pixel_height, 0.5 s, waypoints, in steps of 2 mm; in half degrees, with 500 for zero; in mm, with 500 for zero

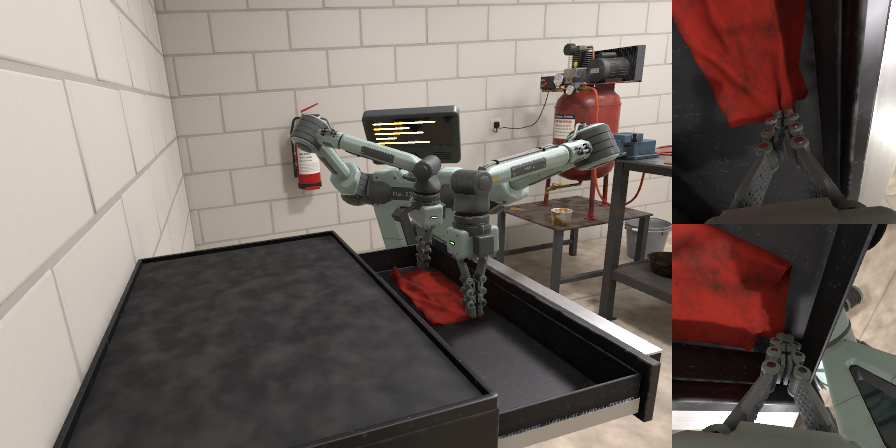R 193 417 1045, -3 99 12, -27 -12 96, 0. L 241 413 778, 2 100 -7, 96 0 27, 2. Camera 1291, -2 28 96, 100 7 0

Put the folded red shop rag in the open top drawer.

R436260447490500495534 L473306440500500500499
